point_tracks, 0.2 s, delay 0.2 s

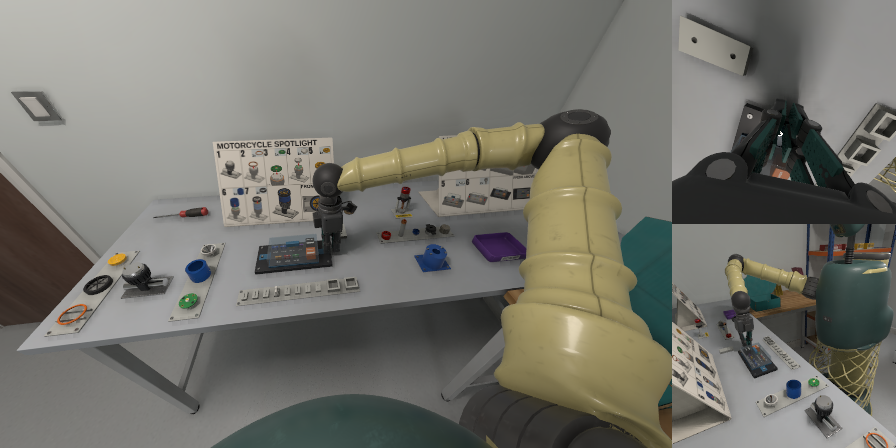R -16 70 710, 0 78 63, 22 62 -76, 8. Base. Head -20 39. Camera 534, 0 -78 -63
0: (329.4, 214.8, 0.635)
1: (329.1, 242.1, 0.721)
2: (330.9, 248.1, 0.700)
base: (0.000, 0.000, 0.000)
head: (-0.350, 0.680)

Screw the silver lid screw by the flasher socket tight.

0: (328.1, 217.7, 0.624)
1: (330.8, 246.3, 0.705)
2: (327.2, 250.3, 0.692)
base: (0.000, 0.000, -0.001)
